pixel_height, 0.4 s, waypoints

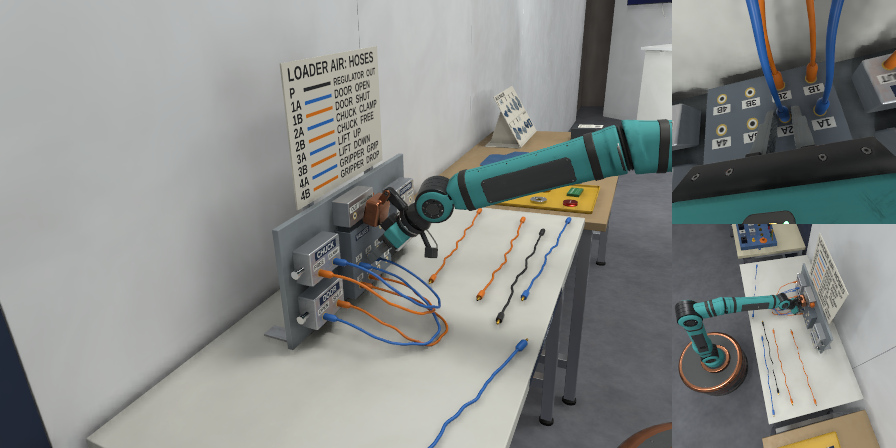R 54 537 1155, -61 71 35, -50 0 -87, 22. Camera 650, -3 36 93, 100 8 0

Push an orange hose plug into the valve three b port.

R376254113500500501503
